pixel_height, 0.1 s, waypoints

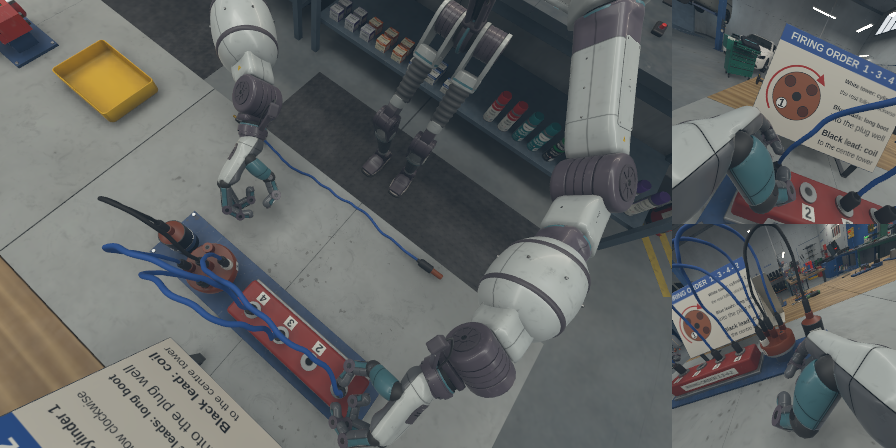R -124 658 258, 44 59 -68, -84 0 -54, 13, tips 24 34 134, 26 82 135, 9 54 93. L 48 606 -105, -78 60 20, 26 1 96, 11, tips 24 -36 133, 26 -81 135, 9 -54 93. Base. Camera 719, 8 94 33, 100 -8 0

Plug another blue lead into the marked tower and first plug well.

R259211061t500501499m500500499 L335391113502500500494t500496500i501505500m500499499 B500501500
